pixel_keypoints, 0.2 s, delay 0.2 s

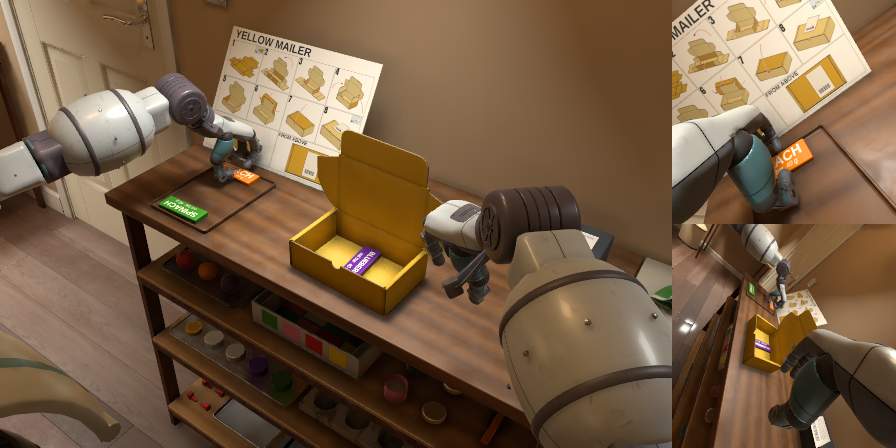R 177 70 907, 20 60 77, -46 -64 62, 62, tips 21 17 154, 30 99 155, 6 99 155. L -227 -117 1457, -2 80 59, -62 46 -64, 19, tips 25 -30 134, 25 -84 136, 8 -54 86. Base. Camera 1624, 1 -81 -59

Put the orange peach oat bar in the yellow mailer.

R616496500639603499604541502t500500500i500500500m500500500 L396347495398419498404413492t500497499i501506498m500500495 B500500500
